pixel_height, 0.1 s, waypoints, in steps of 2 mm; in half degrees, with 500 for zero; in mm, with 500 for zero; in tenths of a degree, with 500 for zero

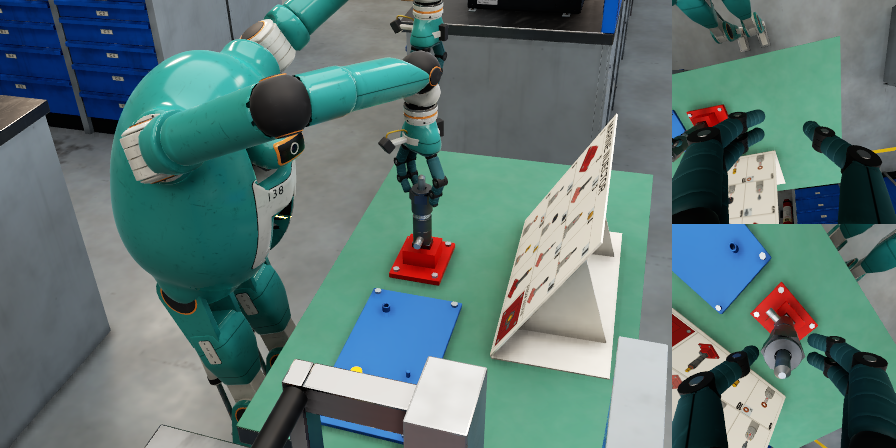R 105 782 1259, 1 100 -2, -50 2 87, 53, tips 0 -37 145, 12 34 146, -12 34 146. L 144 693 1536, 0 100 -1, 57 1 82, 42, tips 0 30 146, 12 -29 147, -12 -30 147. Base. Camera 1849, -4 56 83, 100 7 0

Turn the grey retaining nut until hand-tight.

R421189534499398502501t500500500i500501500m500501500 L427083578t500500500i500500500m500500500 B500500500
